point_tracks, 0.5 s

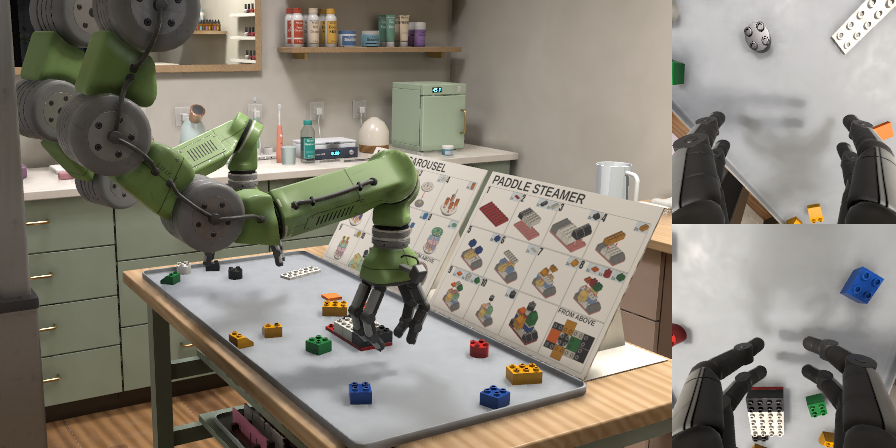R 85 178 1364, 0 98 22, -87 10 -48, 42, tips 18 -29 147, 18 29 146, -18 29 146, -18 -29 146. L -189 69 1770, 0 98 21, 100 1 -3, 126, tips 18 74 146, 18 -74 146, -18 -74 147, -18 74 147. Base. Camera 1348, 0 -98 -21
0: (389.5, 261.8, 1.338)
1: (404.6, 331.4, 1.379)
2: (371.7, 338.0, 1.349)
3: (0.018, -0.029, 0.147)
4: (0.018, 0.029, 0.146)
5: (-0.018, 0.029, 0.146)
6: (-0.018, -0.029, 0.146)
10: (242.2, 199.4, 1.745)
11: (278.7, 256.9, 1.768)
12: (208.2, 256.2, 1.773)
13: (0.018, 0.074, 0.146)
14: (0.018, -0.074, 0.146)
15: (-0.018, -0.074, 0.147)
16: (-0.018, 0.074, 0.147)
base: (0.000, 0.000, 0.000)

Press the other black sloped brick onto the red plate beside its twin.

0: (428.2, 260.9, 1.325)
1: (436.8, 329.6, 1.374)
2: (414.5, 339.7, 1.328)
3: (0.018, -0.030, 0.146)
10: (231.7, 196.5, 1.790)
11: (260.4, 252.3, 1.816)
12: (205.5, 252.2, 1.815)
13: (0.018, 0.057, 0.147)
14: (0.018, -0.053, 0.147)
15: (-0.018, -0.055, 0.147)
16: (-0.018, 0.055, 0.147)
